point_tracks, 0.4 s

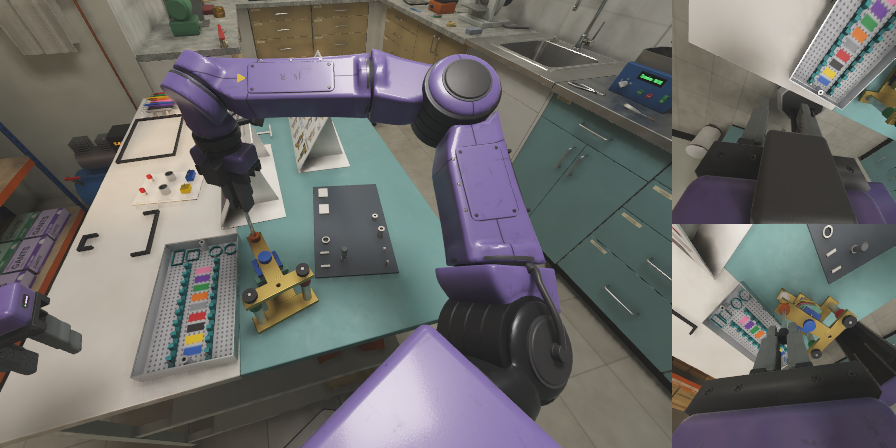R -183 -43 516, 0 66 75, 96 22 -19, 15. L -402 179 373, 0 66 75, 86 -39 34, 42. Base. Head -40 49. Camera 600, 0 -66 -75
0: (221.3, 147.0, 0.426)
1: (233.0, 199.3, 0.519)
2: (249.0, 202.9, 0.513)
10: (-42.3, 316.9, 0.283)
11: (74.9, 339.0, 0.383)
12: (21.2, 363.1, 0.362)
base: (0.000, 0.000, 0.000)
head: (-0.698, 0.850)

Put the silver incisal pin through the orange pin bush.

0: (232.4, 176.9, 0.472)
1: (242.5, 220.3, 0.565)
2: (254.7, 223.2, 0.559)
10: (-41.8, 316.6, 0.283)
11: (75.2, 338.7, 0.384)
12: (21.5, 362.8, 0.363)
head: (-0.696, 0.850)
